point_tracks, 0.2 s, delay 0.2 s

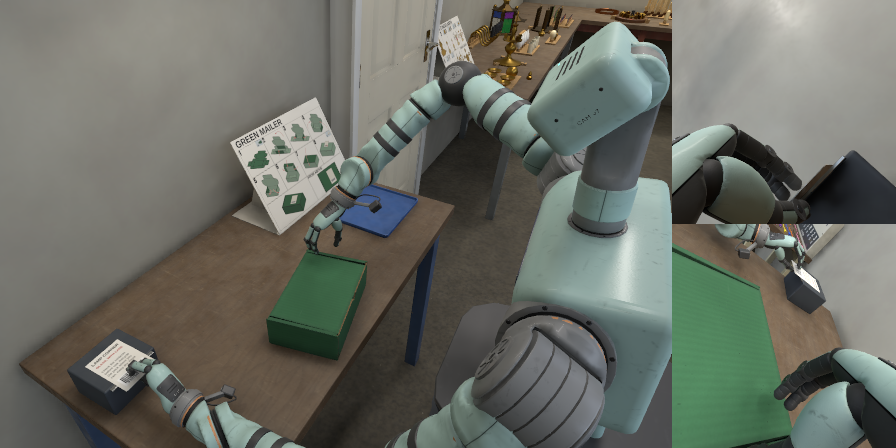R -25 54 1095, -1 81 58, -89 27 -38, 43, tips 13 12 105, 18 66 106, 4 67 106. L -372 285 848, -80 10 59, 38 85 37, 9, tips 13 -29 104, 18 -50 106, 3 -51 105. Base. Camera 804, 0 -81 -58
0: (324.3, 204.0, 1.026)
1: (335.9, 241.4, 1.107)
2: (313.1, 248.6, 1.083)
3: (0.013, 0.012, 0.105)
4: (0.018, 0.066, 0.106)
5: (0.004, 0.067, 0.106)
10: (176.9, 379.5, 0.777)
11: (143.7, 378.2, 0.853)
12: (135.4, 367.0, 0.843)
13: (0.013, -0.029, 0.104)
14: (0.018, -0.050, 0.106)
15: (0.003, -0.051, 0.105)
base: (0.000, 0.000, 0.000)

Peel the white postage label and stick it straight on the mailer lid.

0: (324.3, 204.0, 1.025)
1: (335.9, 241.4, 1.107)
2: (313.1, 248.6, 1.083)
3: (0.013, 0.011, 0.104)
4: (0.018, 0.067, 0.106)
10: (177.0, 379.5, 0.777)
11: (142.5, 376.5, 0.852)
12: (136.8, 368.8, 0.844)
13: (0.013, -0.037, 0.105)
14: (0.018, -0.042, 0.106)
15: (0.003, -0.043, 0.105)
